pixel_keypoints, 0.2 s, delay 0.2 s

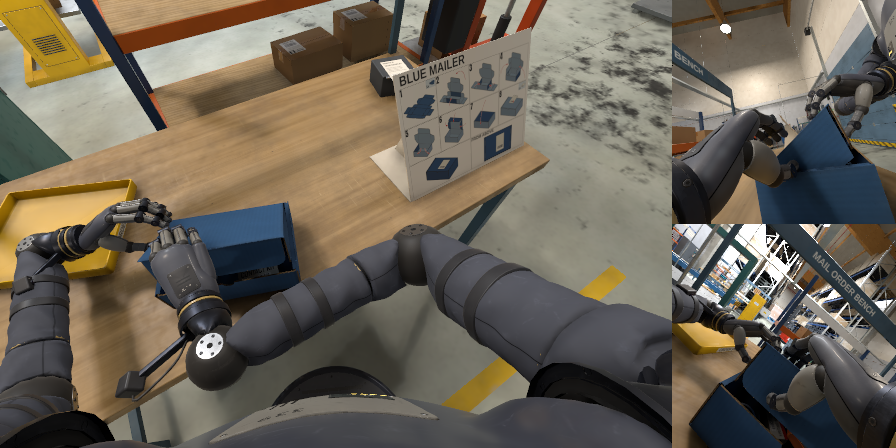R -274 65 511, -38 -7 92, -41 -88 -24, 55, tips 16 11 125, 21 81 125, 4 81 125, -12 82 121, -27 84 110. L -344 24 574, 90 22 37, -39 78 49, 42, tips 17 -24 123, 21 -81 125, 4 -81 125, -12 -81 122, -28 -83 110. Base. Head -5 57. Camera 1427, 0 -54 -84

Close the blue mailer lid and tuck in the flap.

R350593543367591532347543538t499502501i500500500m500500500r500500500 L253499510324544519329492496t494529499i500500500m500500500r500500500l500500500 B500500500
